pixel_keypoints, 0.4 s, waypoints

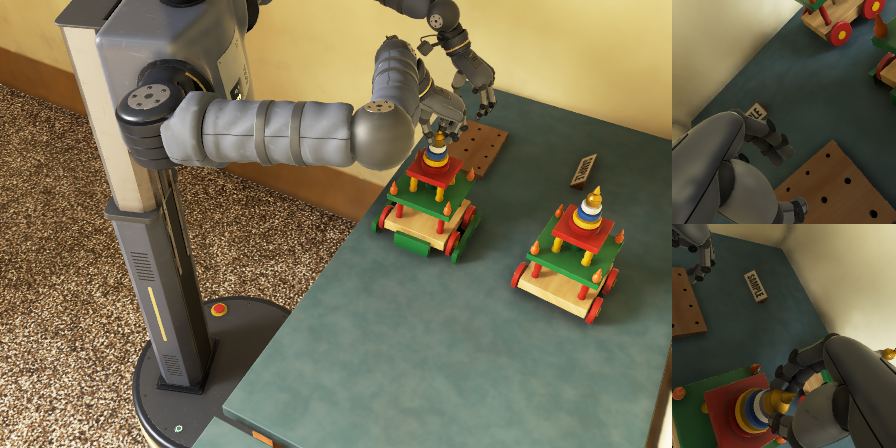R 204 -172 1358, 0 70 71, 99 -12 12, 16, tips 12 31 124, 24 62 125, 6 61 125, -10 43 56, -22 42 51. L 310 -269 1594, 0 70 72, -79 -43 43, 40, tips 15 -19 124, 24 -74 125, 7 -74 125, -10 -40 66, -22 -39 59. Base. Camera 1101, 0 -70 -71

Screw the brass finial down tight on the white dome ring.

R608293500592371500612368501t499497500i500503500m499502500r500500500l500500500 L639260500621321499641333501t500500500i500500500m500500500r500500500l501500500 B500500500
